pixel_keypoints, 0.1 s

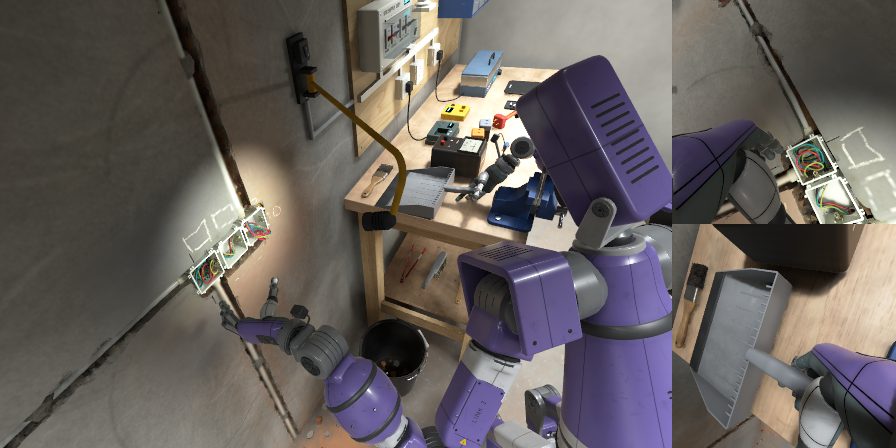R 418 -90 1176, -76 63 -12, 7 27 96, 61, tips -12 -7 119, 25 86 125, 5 53 98, -11 48 92. L -184 150 768, -32 -56 76, 90 -44 5, 96, tips 15 12 123, 21 -106 124, 4 -106 125, -12 -107 122. Camera 1683, -11 -75 -65

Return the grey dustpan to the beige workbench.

R652423504631449500623462508t500500500i496513499m499507506r500507506 L422671500t500500500i500500500m500500500r500500500
